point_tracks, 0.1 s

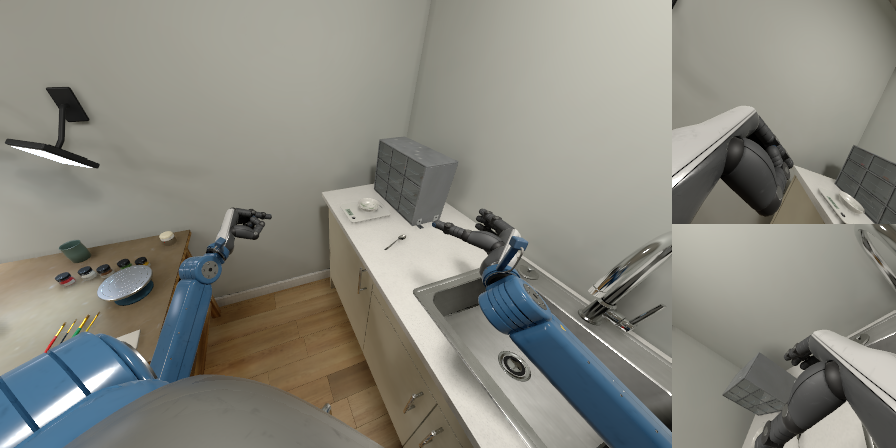R 357 -10 632, -34 -50 80, 94 -17 29, 136, tips 21 -15 175, 30 148 177, 6 149 178, -18 150 173, -40 147 146. L -253 -22 820, 74 -17 65, 51 77 -38, 0, tips 29 -63 114, 24 -68 177, 9 -62 106, -14 -57 94, -31 -55 84. Camera 643, 0 -81 -59
0: (501.4, 243.5, 0.536)
1: (439.4, 224.1, 0.609)
2: (482.3, 214.9, 0.655)
3: (0.021, -0.015, 0.175)
4: (0.030, 0.148, 0.177)
5: (0.006, 0.149, 0.178)
6: (-0.018, 0.150, 0.173)
7: (-0.040, 0.147, 0.146)
10: (232.0, 222.6, 0.742)
11: (267.1, 219.0, 0.817)
12: (264.9, 214.9, 0.824)
13: (0.029, -0.063, 0.114)
14: (0.024, -0.068, 0.177)
15: (0.009, -0.062, 0.106)
16: (-0.014, -0.057, 0.094)
17: (-0.031, -0.055, 0.084)

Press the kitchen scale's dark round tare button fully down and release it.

0: (501.3, 243.6, 0.536)
1: (439.4, 224.1, 0.609)
2: (482.3, 214.8, 0.655)
10: (249.6, 216.2, 0.773)
11: (281.2, 215.0, 0.853)
12: (279.2, 210.8, 0.860)
13: (0.030, -0.063, 0.114)
